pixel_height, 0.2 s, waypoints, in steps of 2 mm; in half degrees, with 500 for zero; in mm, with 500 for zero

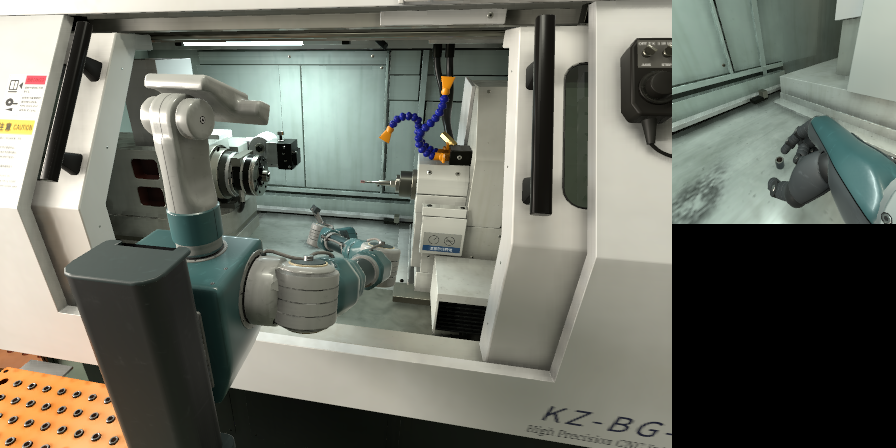R 22 643 1224, -9 72 69, 94 -16 29, 23, tips 15 20 124, 15 72 125, 6 43 75, -10 40 66, -22 39 60. Camera 1480, 0 42 91, 100 0 0

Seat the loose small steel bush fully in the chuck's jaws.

R348243408498504515500t500501500i500500500m500500500r500501500l500500500
